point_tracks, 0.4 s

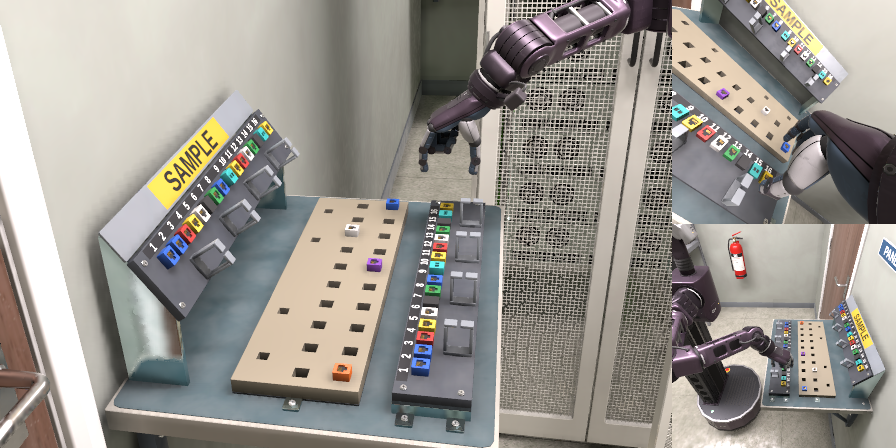R 170 -87 1157, 4 88 47, -98 -6 19, 40, tips 14 4 105, 12 76 105, 5 36 62, -9 34 56, -18 33 50. Base. Camera 597, -5 -88 -47
0: (450.0, 88.4, 1.100)
1: (467.9, 166.0, 1.151)
2: (427.9, 164.4, 1.163)
3: (0.014, 0.004, 0.105)
4: (0.012, 0.076, 0.105)
5: (0.005, 0.036, 0.062)
6: (-0.009, 0.034, 0.056)
7: (-0.018, 0.033, 0.050)
base: (0.000, 0.000, 0.000)

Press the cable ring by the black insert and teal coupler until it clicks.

0: (438.4, 55.2, 1.104)
1: (457.0, 134.1, 1.155)
2: (416.8, 132.7, 1.166)
3: (0.013, 0.003, 0.104)
6: (-0.009, 0.034, 0.055)
7: (-0.017, 0.033, 0.049)
